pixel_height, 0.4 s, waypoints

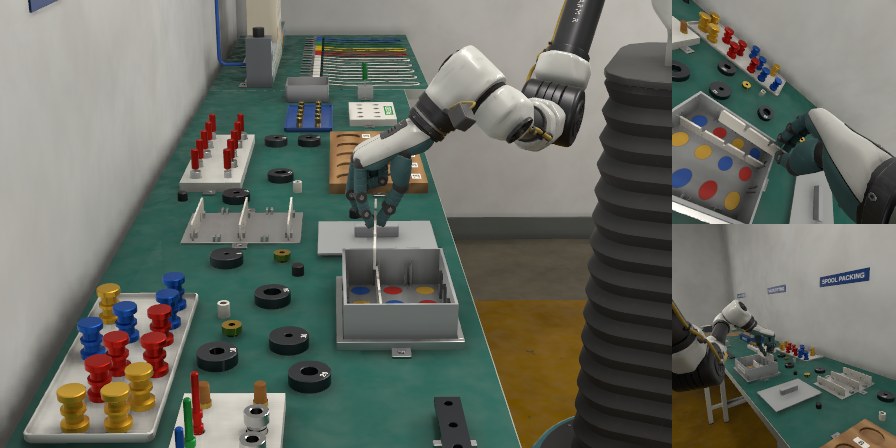R 51 440 1215, -9 100 0, -100 -9 -1, 0, tips 15 39 124, 24 54 125, 6 53 125, -10 42 56, -22 42 51. Base. Camera 551, 0 35 94, 100 0 0

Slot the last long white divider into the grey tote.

R411233105500500500500t501510496i499495498m500495498r500501499l500500500 B500500500
